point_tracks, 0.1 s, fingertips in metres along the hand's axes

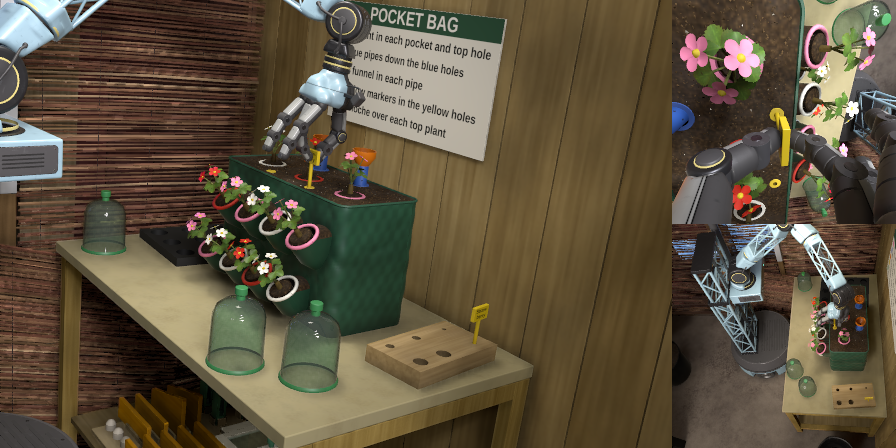R -48 -152 1716, -27 94 22, -77 -7 -64, 1, tips 0 -14 175, 30 95 176, 0 11 177, -30 95 176. Camera 682, 11 -96 -27
0: (327.5, 96.6, 1.690)
1: (316.5, 152.2, 1.723)
2: (308.6, 150.9, 1.709)
3 thumb: (0.000, -0.014, 0.175)
4 index: (0.030, 0.095, 0.176)
5 middle: (0.000, 0.011, 0.177)
6 ring: (-0.030, 0.095, 0.176)

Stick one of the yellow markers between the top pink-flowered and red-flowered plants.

0: (326.5, 104.9, 1.694)
1: (315.3, 160.2, 1.726)
2: (307.9, 159.0, 1.714)
3 thumb: (0.000, 0.007, 0.164)
5 middle: (0.000, -0.023, 0.158)
6 ring: (-0.030, 0.094, 0.176)
